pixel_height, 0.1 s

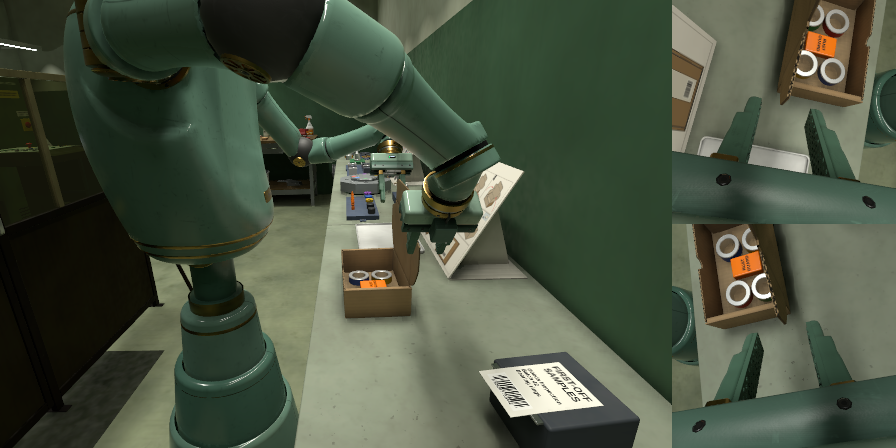R 146 235 583, -4 81 59, 100 4 1, 40. L 141 236 935, -3 81 -58, -100 -4 -1, 40. Base. Camera 419, -1 31 95, 100 3 0

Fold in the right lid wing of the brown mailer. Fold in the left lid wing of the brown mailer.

R424244184500500500500 L391196183500500500500 B500500500
